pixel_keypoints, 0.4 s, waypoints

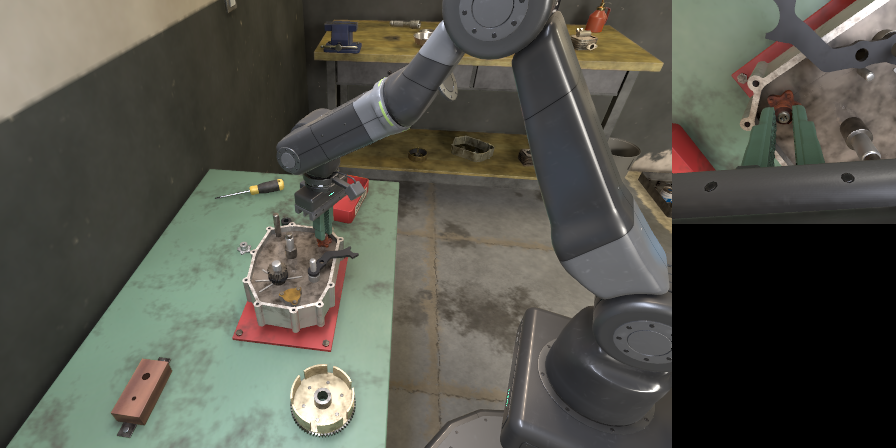R -26 15 855, 2 77 64, -62 51 -60, 14. Camera 676, -1 -77 -64

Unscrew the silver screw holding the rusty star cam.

R485439501495509489480509512
